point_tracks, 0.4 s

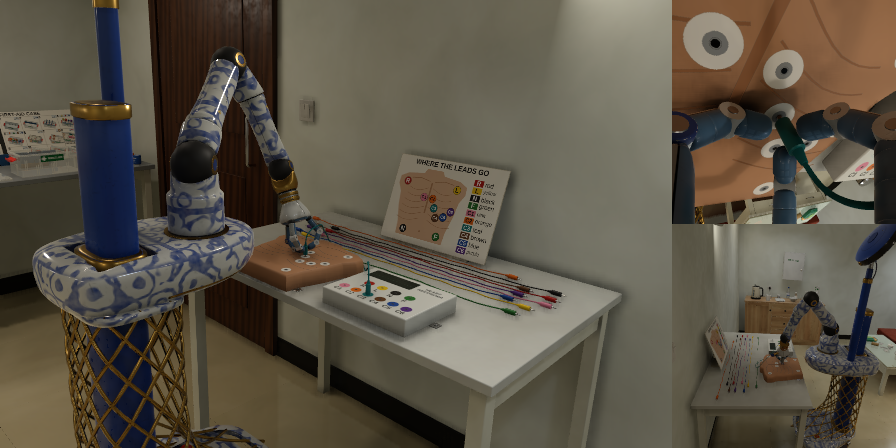R -91 79 1705, 28 96 -3, 65 -21 -73, 21, tips 0 -18 133, 16 9 133, -16 10 132. Base. Camera 614, 3 -96 -28
0: (292.3, 210.7, 1.709)
1: (299.5, 251.4, 1.720)
2: (308.1, 248.8, 1.690)
3: (0.000, -0.018, 0.133)
4: (0.016, 0.009, 0.133)
5: (-0.016, 0.010, 0.132)
base: (0.000, 0.000, 0.000)

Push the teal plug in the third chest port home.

0: (298.3, 209.7, 1.688)
1: (299.7, 250.1, 1.717)
2: (308.6, 250.4, 1.689)
4: (0.015, 0.009, 0.133)
5: (-0.015, 0.009, 0.132)
